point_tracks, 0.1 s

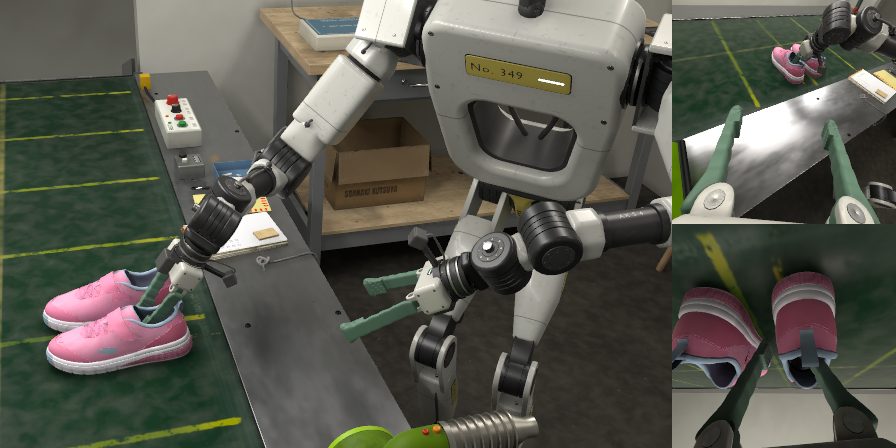R -364 179 1616, -59 74 32, 31 57 -76, 36. L 42 139 1392, -83 32 46, 29 -45 84, 124. Camera 1011, 5 -87 -49
0: (177.0, 271.4, 1.577)
1: (141.7, 307.4, 1.637)
2: (145.7, 326.8, 1.594)
10: (425.1, 286.8, 1.337)
11: (372.0, 285.0, 1.452)
12: (348.7, 332.4, 1.331)

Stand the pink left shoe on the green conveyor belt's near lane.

0: (177.7, 270.3, 1.576)
1: (142.2, 306.3, 1.636)
2: (146.2, 325.7, 1.594)
10: (425.2, 286.9, 1.336)
11: (372.1, 285.1, 1.452)
12: (348.8, 332.4, 1.331)
